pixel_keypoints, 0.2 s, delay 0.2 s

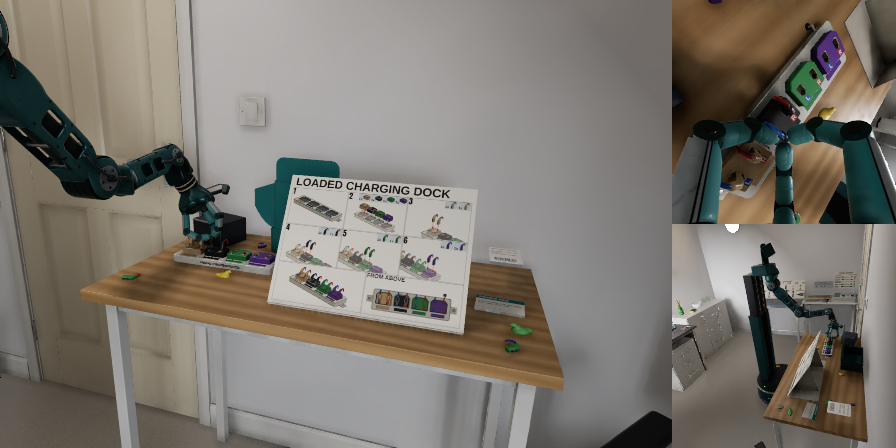R -335 40 1244, 43 90 -8, -7 -5 -100, 10, tips 0 -14 136, 11 7 136, -11 6 135. Base. Camera 446, 3 -96 -27

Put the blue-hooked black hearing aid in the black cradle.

R359468502379527499376526505t500502499i499498499m500500501 B500500500
